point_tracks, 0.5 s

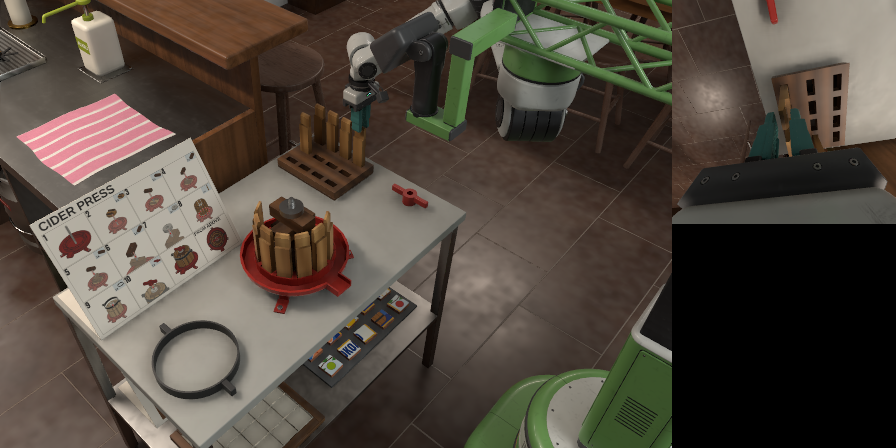R 68 -277 1752, 0 73 69, -68 50 -53, 20. Base. Camera 1172, 0 -72 -69
0: (360.5, 85.7, 1.669)
1: (364.2, 120.6, 1.762)
2: (354.7, 126.6, 1.741)
base: (0.000, 0.000, 0.000)

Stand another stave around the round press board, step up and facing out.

0: (360.4, 91.0, 1.681)
1: (361.7, 126.8, 1.769)
2: (356.9, 129.8, 1.758)
